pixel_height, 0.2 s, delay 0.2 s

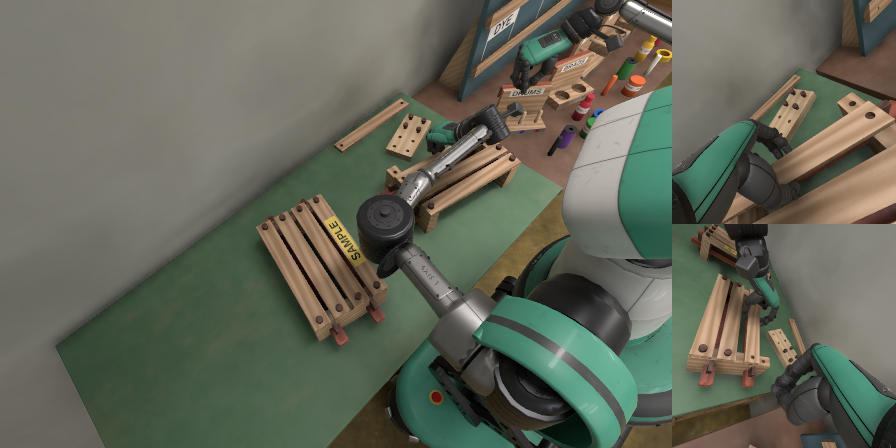R 436 633 772, -4 100 0, -100 -4 -7, 0, tips 15 43 119, 23 45 124, 7 46 123, -10 42 58, -22 41 53. L 239 735 649, 1 100 1, 53 0 -85, 39, tips 15 -18 125, 24 -72 126, 6 -73 126, -10 -43 56, -22 -42 51. Base. Camera 828, -5 85 52, 100 6 0

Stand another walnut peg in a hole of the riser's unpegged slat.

R518087192t501500499i500502500m497502501r500501497l500501498 L443153099500500500504t501501500i500496499m500498500r500502505l501503505 B500500500
